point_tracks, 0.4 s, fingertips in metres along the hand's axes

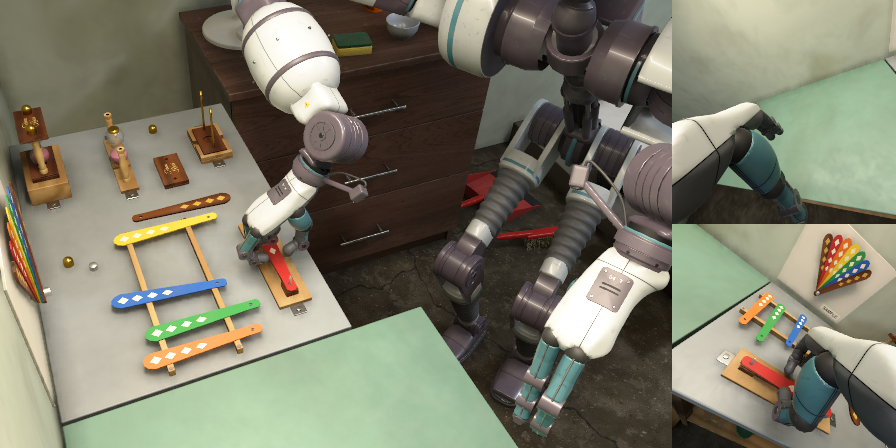R -109 58 1239, -5 70 71, -92 25 -31, 13, tips 24 34 133, 26 82 135, 9 55 87. L 258 174 812, -5 73 68, 60 -52 60, 119, tips 22 14 152, 30 -130 154, 6 -130 154. Base. Camera 920, 5 -73 -68
0: (273.3, 207.6, 1.154)
1: (282.9, 253.3, 1.244)
2: (265.2, 258.2, 1.234)
3 thumb: (0.024, 0.034, 0.133)
4 index: (0.026, 0.082, 0.135)
5 middle: (0.009, 0.055, 0.087)
10: (586.3, 305.7, 0.730)
11: (579.3, 335.1, 0.854)
12: (530.1, 413.0, 0.770)
13 thumb: (0.022, 0.014, 0.152)
14 index: (0.030, -0.130, 0.154)
15 middle: (0.006, -0.130, 0.154)
base: (0.000, 0.000, 0.000)

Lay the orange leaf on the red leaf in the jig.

0: (273.3, 206.7, 1.152)
1: (283.1, 252.4, 1.243)
2: (265.0, 257.5, 1.232)
5 middle: (0.009, 0.055, 0.092)
